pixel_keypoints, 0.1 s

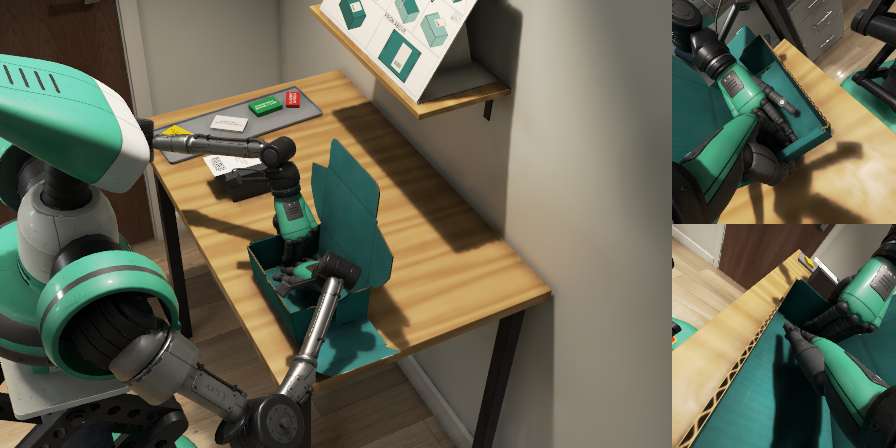R -60 166 1720, -4 73 68, -42 -63 65, 29, tips 56 104 74, 26 141 100, 5 154 101, -17 145 97, -40 123 85. L -103 59 1769, -10 62 78, -42 -73 53, 8, tips 15 -31 124, 23 -56 122, 6 -52 119, -10 -43 54, -22 -42 51. Base. Camera 1255, 2 -75 -66

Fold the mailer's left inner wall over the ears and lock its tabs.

R471553499475628499464601501t500500500i500503495m500509486r500500500l500500501 L453497505448543504452555506t500495499i500503500m501494503r500500501l500500500 B500500500
